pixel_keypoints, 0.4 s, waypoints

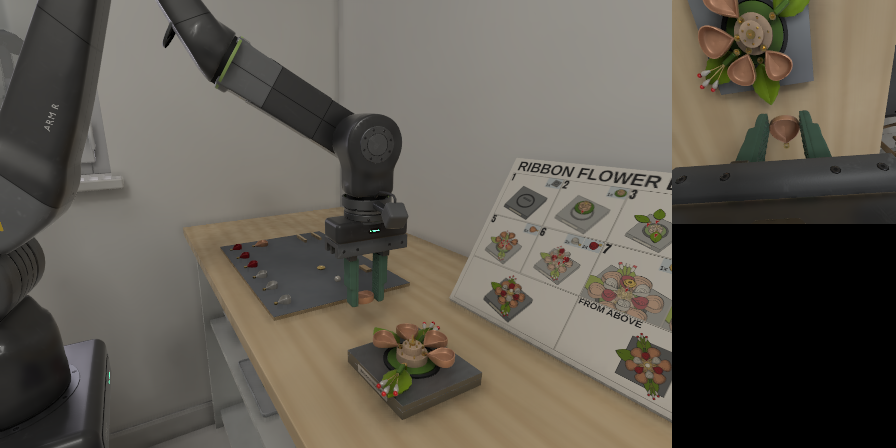R 44 106 584, 1 96 28, -91 12 -39, 32. Base. Camera 346, -1 -96 -27

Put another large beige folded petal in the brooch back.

R578521307593656301556658332 B500500500
